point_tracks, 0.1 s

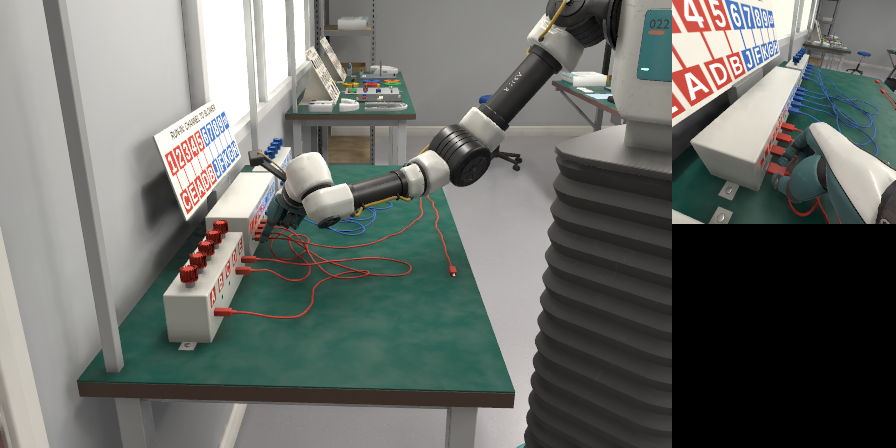R -147 20 1260, -48 79 37, 9 -38 92, 4, tips 15 33 124, 16 59 125, 7 45 62, -10 43 56, -22 42 51. Base. Camera 507, -1 -94 -35
0: (290.8, 185.9, 1.216)
1: (263.5, 234.9, 1.249)
2: (265.7, 230.4, 1.271)
3: (0.015, 0.033, 0.124)
4: (0.016, 0.059, 0.125)
5: (0.007, 0.045, 0.062)
6: (-0.010, 0.043, 0.056)
7: (-0.022, 0.042, 0.051)
base: (0.000, 0.000, 0.000)

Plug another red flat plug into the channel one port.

0: (290.2, 186.0, 1.216)
1: (263.1, 234.6, 1.251)
2: (265.0, 230.8, 1.270)
3: (0.019, 0.054, 0.117)
4: (0.020, 0.038, 0.117)
7: (-0.021, 0.042, 0.051)
